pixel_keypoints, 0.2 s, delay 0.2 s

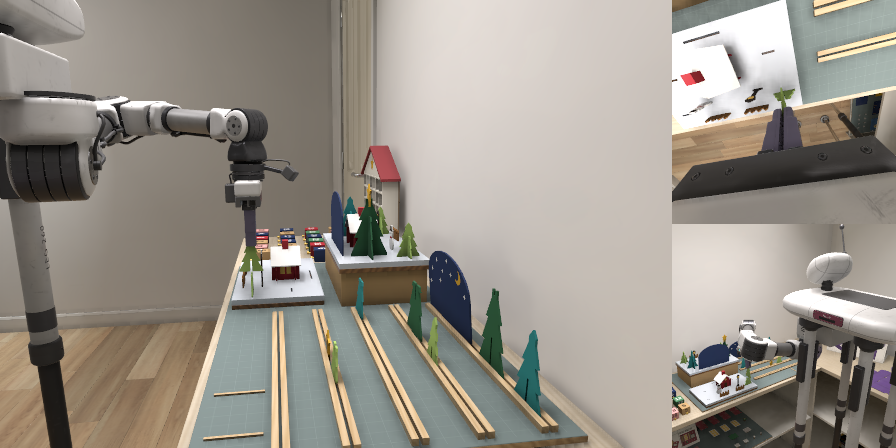R -171 31 931, 1 98 17, 13 17 -98, 3. Base. Camera 334, -1 -98 -17

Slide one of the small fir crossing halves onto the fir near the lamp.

R412438500415526498414528504
